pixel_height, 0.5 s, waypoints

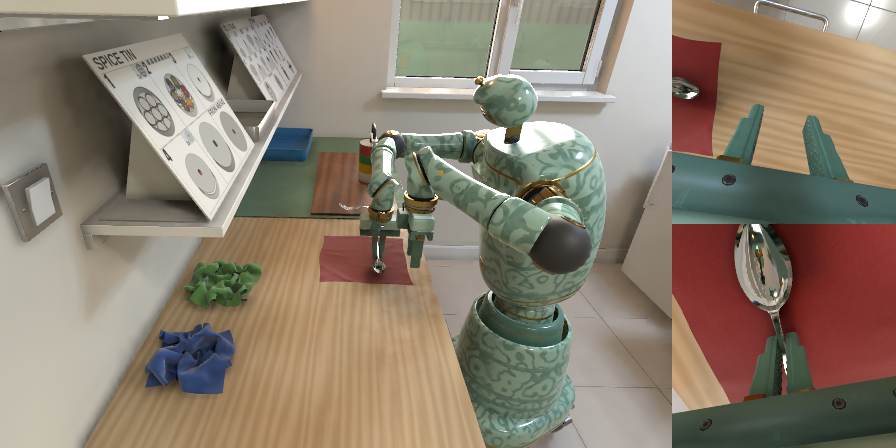R 133 659 1053, 0 100 1, -100 0 2, 6. L 184 512 812, 0 100 0, -1 0 -100, 40. Base. Camera 676, 1 47 88, 100 -2 0

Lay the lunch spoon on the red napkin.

R376254013500500500494 L413255164 B500500500
